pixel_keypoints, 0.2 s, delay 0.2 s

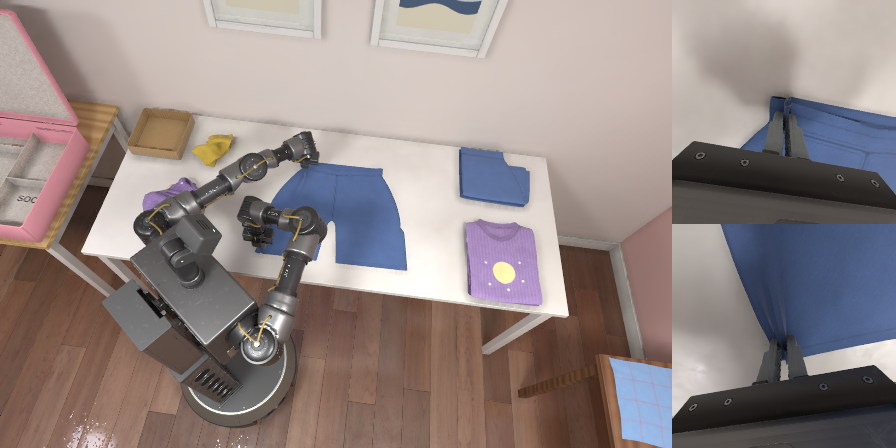R -296 86 1688, -4 48 87, 99 14 -3, 10. L -128 -260 1882, 0 24 97, 99 14 -3, 6. Base. Camera 2344, 4 -48 -88

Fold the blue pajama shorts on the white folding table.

R421505486423526487428528487 L469392493472409494470408493 B500500500
